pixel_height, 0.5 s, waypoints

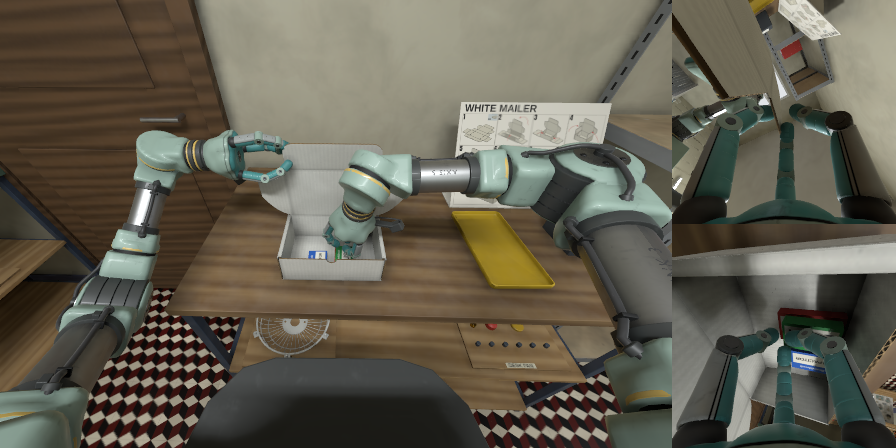R 19 426 406, -14 94 31, -58 18 -79, 12, tips 0 -15 147, 9 5 144, -14 9 147. L -103 226 463, 100 2 7, -7 5 100, 18, tips 0 16 147, 13 -12 147, -17 -5 147. Base. Head 1 42. Camera 473, 0 67 75, 100 0 0

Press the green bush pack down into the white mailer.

R343245039500499500520t500500499i527516509m500499499 L284161236547495503485t500500499i499508498m507495499 B500500500
